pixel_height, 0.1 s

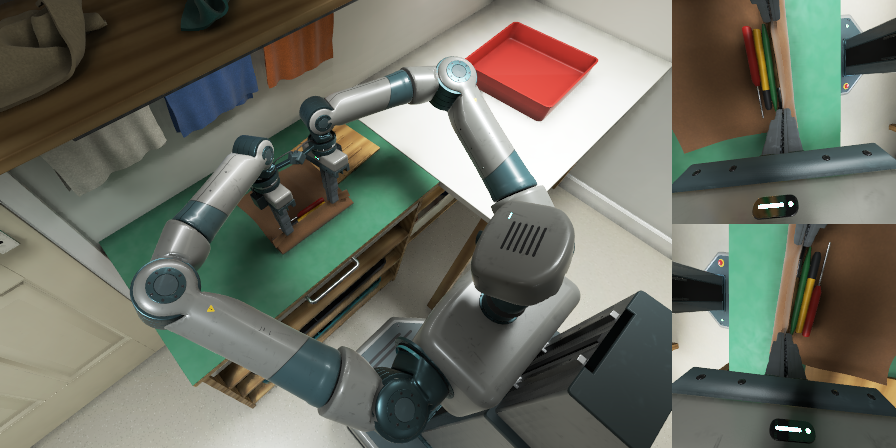R -7 853 611, 13 97 -19, -66 23 72, 2. L -127 853 508, 18 97 -15, 65 -23 -73, 2. Base. Camera 903, 0 85 52, 100 0 0

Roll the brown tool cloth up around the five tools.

R328194048495500495499 L283225048495500496498 B500500500
